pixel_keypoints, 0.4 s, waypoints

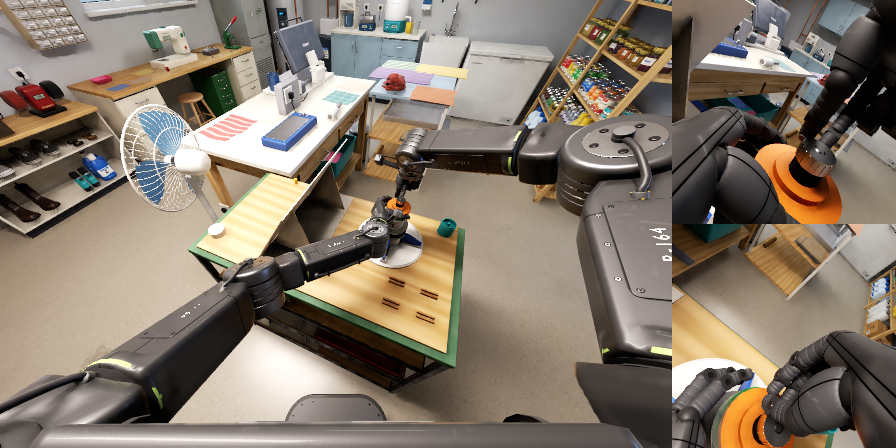R 193 -88 680, -7 76 65, 43 -56 71, 1, tips 19 37 102, 20 50 105, 5 50 105, -9 34 55, -18 33 50. L 192 -53 706, 81 -12 58, 50 65 -57, 77, tips 12 8 103, 18 -81 105, 4 -81 105, -11 -82 102, -24 -82 89. Base. Head 0 49. Camera 669, 0 -66 -75

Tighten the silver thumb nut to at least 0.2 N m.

R573401499560464481565452515t475467501i499500500m500500500r500500499l500500500 L532477502568485508551461496t504484503i500500500m500500500r500500500l500500500 B500500500 E500500
